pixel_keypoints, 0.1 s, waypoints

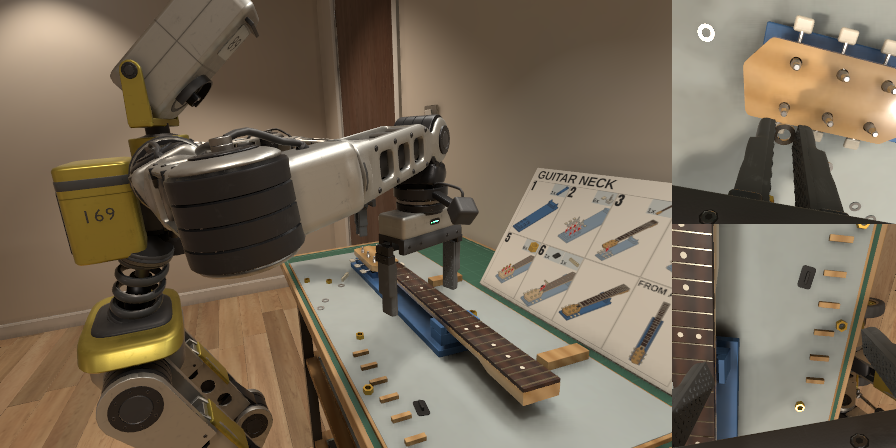R 121 96 538, 7 97 25, -82 20 -54, 110. L 68 18 1022, 7 96 26, 29 23 -93, 15. Base. Camera 402, -8 -96 -26

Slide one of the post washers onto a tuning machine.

R583476500614581499550622500 L523451505526519511523515498 B500500500
